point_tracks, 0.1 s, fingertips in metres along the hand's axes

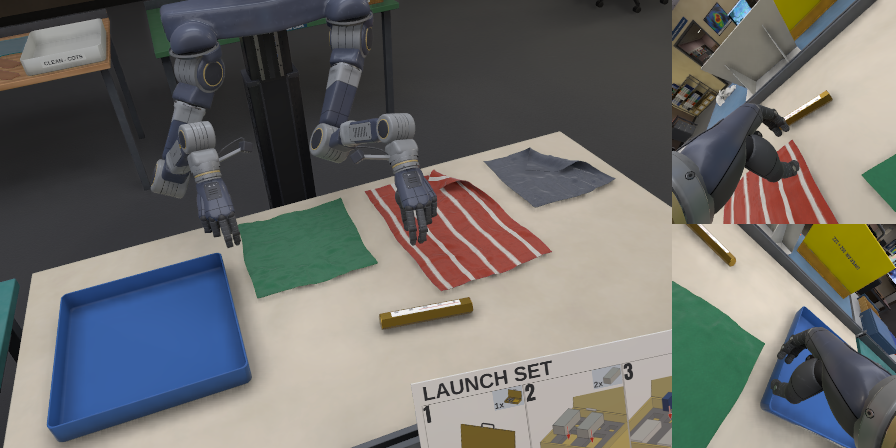R -244 26 1312, 10 79 61, 31 55 -77, 34, tips 15 23 124, 24 71 125, 6 72 125, -10 40 66, -21 39 59. L 170 18 1263, 13 87 47, -21 -44 87, 49, tips 15 -15 124, 24 -79 125, 6 -79 125, -10 -40 66, -22 -39 59. Base. Camera 916, -10 -79 -60
0: (218.6, 191.8, 1.239)
1: (228.3, 227.7, 1.333)
2: (232.1, 240.8, 1.291)
3 thumb: (0.015, 0.023, 0.124)
4 index: (0.024, 0.071, 0.125)
5 middle: (0.006, 0.072, 0.125)
6 ring: (-0.010, 0.040, 0.066)
7 little: (-0.021, 0.039, 0.059)
10: (407.2, 182.5, 1.206)
11: (405.8, 224.1, 1.293)
12: (416.0, 238.1, 1.233)
13 thumb: (0.015, -0.015, 0.124)
14 index: (0.024, -0.079, 0.125)
15 middle: (0.006, -0.079, 0.125)
16 ring: (-0.010, -0.040, 0.066)
17 little: (-0.022, -0.039, 0.059)
base: (0.000, 0.000, 0.000)

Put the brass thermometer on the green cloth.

0: (218.7, 191.8, 1.239)
1: (228.4, 227.6, 1.333)
2: (232.2, 240.9, 1.291)
3 thumb: (0.015, 0.022, 0.124)
4 index: (0.024, 0.072, 0.125)
10: (410.5, 194.6, 1.175)
11: (410.4, 239.1, 1.255)
12: (420.1, 252.5, 1.192)
13 thumb: (0.015, -0.014, 0.124)
17 little: (-0.021, -0.039, 0.060)
